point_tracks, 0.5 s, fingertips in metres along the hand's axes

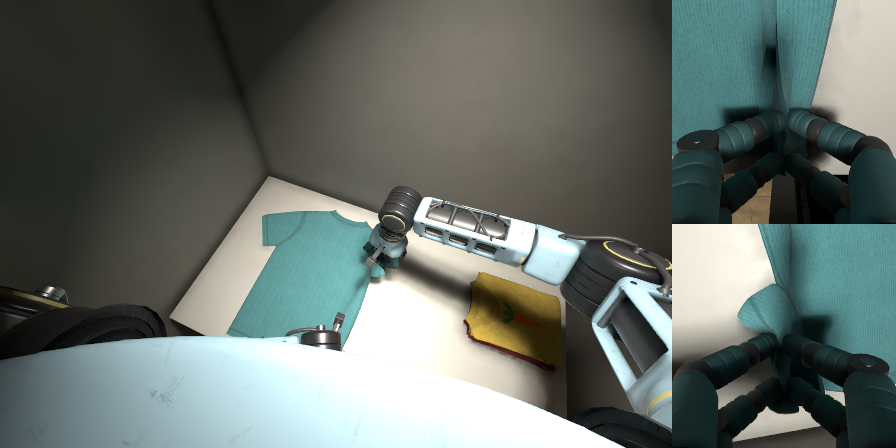R 121 83 685, 0 50 87, -80 -52 30, 0, tips 19 -10 128, 19 5 127, -19 8 128, -19 -8 128. L -23 317 603, 0 50 87, 92 33 -19, 0, tips 18 9 128, 19 -6 127, -19 -8 128, -19 7 128. Base. Camera 717, 0 -50 -87
0: (389.8, 233.4, 0.581)
1: (384.7, 256.8, 0.682)
2: (378.2, 252.5, 0.688)
3 thumb: (0.019, -0.010, 0.128)
4 index: (0.019, 0.005, 0.127)
5 middle: (-0.019, 0.008, 0.128)
6 ring: (-0.019, -0.008, 0.128)
10: (323.0, 358.2, 0.499)
11: (329.2, 362.8, 0.601)
12: (321.2, 359.0, 0.605)
13 thumb: (0.018, 0.009, 0.128)
14 index: (0.019, -0.006, 0.127)
15 middle: (-0.019, -0.008, 0.128)
16 ring: (-0.019, 0.007, 0.128)
base: (0.000, 0.000, 0.000)

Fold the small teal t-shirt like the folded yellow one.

0: (368.6, 222.8, 0.580)
1: (367.2, 247.1, 0.682)
2: (359.8, 244.7, 0.685)
3 thumb: (0.019, 0.011, 0.116)
4 index: (0.019, -0.023, 0.107)
5 middle: (-0.019, -0.023, 0.106)
6 ring: (-0.019, 0.023, 0.107)
10: (316.8, 355.1, 0.497)
11: (324.1, 360.3, 0.599)
12: (316.1, 356.5, 0.603)
13 thumb: (0.019, -0.012, 0.116)
14 index: (0.019, 0.022, 0.108)
15 middle: (-0.019, 0.023, 0.106)
16 ring: (-0.019, -0.024, 0.106)
